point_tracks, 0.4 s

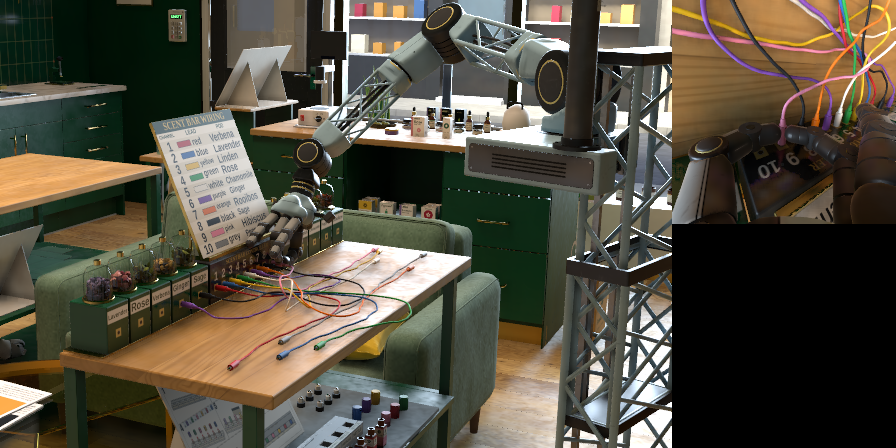R -136 94 2509, -28 93 -25, -33 -34 -88, 3, tips 0 -16 159, 30 101 174, 0 11 161, -30 117 164. Base. Camera 1569, 2 -98 -22
0: (293.2, 216.0, 2.539)
1: (280.6, 263.1, 2.519)
2: (277.0, 260.2, 2.498)
3: (0.000, -0.016, 0.159)
4: (0.030, 0.101, 0.174)
5: (0.000, 0.011, 0.161)
6: (-0.030, 0.117, 0.164)
base: (0.000, 0.000, 0.000)

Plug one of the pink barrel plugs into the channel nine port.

0: (287.7, 215.2, 2.544)
1: (275.1, 262.2, 2.524)
2: (272.0, 259.8, 2.506)
3: (0.000, 0.002, 0.147)
4: (0.030, 0.099, 0.175)
5: (0.000, -0.015, 0.142)
6: (-0.030, 0.110, 0.169)
